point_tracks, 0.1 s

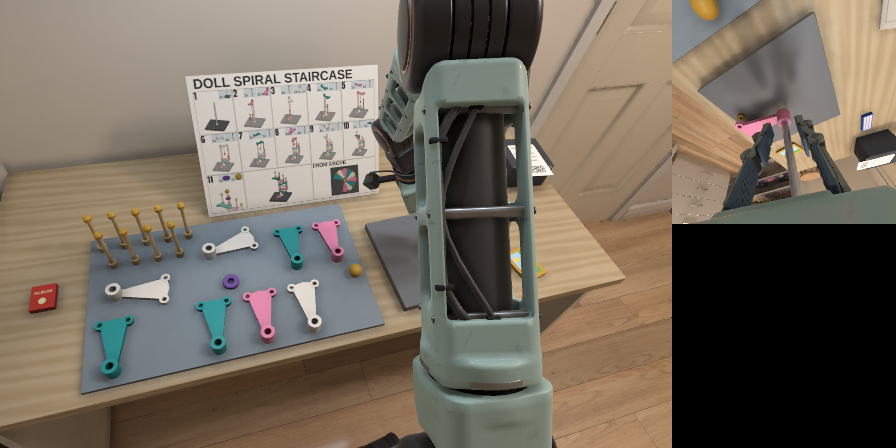R 199 9 884, 36 56 74, -7 -78 62, 40. Base. Camera 770, 10 -63 -77
0: (419.6, 191.4, 0.795)
1: (435.1, 239.2, 0.866)
2: (428.9, 216.4, 0.903)
base: (0.000, 0.000, 0.000)

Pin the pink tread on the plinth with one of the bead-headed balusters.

0: (409.5, 178.8, 0.765)
1: (422.9, 227.5, 0.841)
2: (417.1, 208.2, 0.872)
